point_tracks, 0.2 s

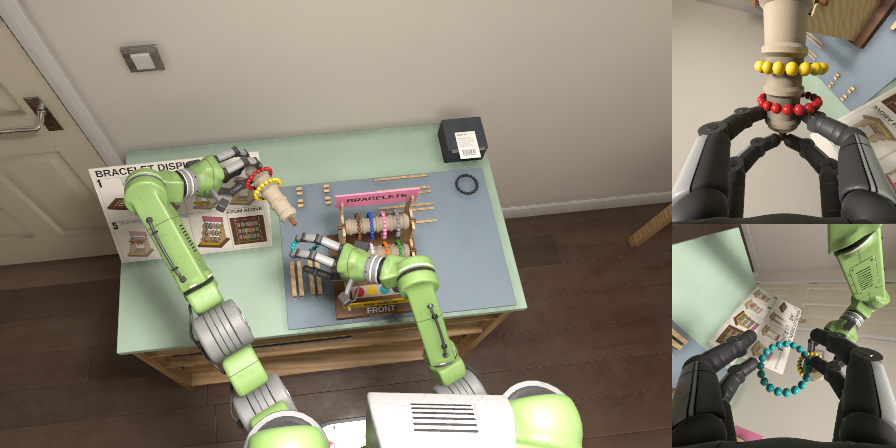R -67 66 1216, -90 -16 40, -29 -46 -84, 59, tips 19 -38 146, 18 38 147, -18 40 147, -18 -40 147. L -196 -126 1259, 68 -26 68, -42 63 66, 29, tips 18 21 147, 18 -24 146, -18 -11 144, -18 8 144. Base. Camera 1474, 1 -42 -91
0: (354.8, 264.2, 1.168)
1: (310.1, 261.0, 1.250)
2: (297.8, 245.8, 1.183)
3: (0.019, -0.038, 0.146)
4: (0.018, 0.038, 0.147)
5: (-0.018, 0.040, 0.147)
6: (-0.018, -0.040, 0.147)
10: (202.3, 177.9, 1.177)
11: (244.1, 174.5, 1.275)
12: (251.0, 159.2, 1.243)
13: (0.018, 0.021, 0.147)
14: (0.018, -0.024, 0.146)
15: (-0.018, -0.011, 0.144)
16: (-0.018, 0.008, 0.144)
base: (0.000, 0.000, 0.000)

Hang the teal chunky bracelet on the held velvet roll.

0: (356.4, 247.2, 1.154)
1: (311.4, 248.7, 1.236)
2: (295.8, 241.2, 1.164)
5: (-0.018, 0.024, 0.145)
6: (-0.018, -0.024, 0.145)
10: (202.2, 177.7, 1.177)
11: (245.1, 172.1, 1.270)
12: (249.9, 161.5, 1.248)
13: (0.018, -0.004, 0.136)
14: (0.019, 0.007, 0.133)
15: (-0.017, 0.004, 0.138)
16: (-0.017, -0.004, 0.138)
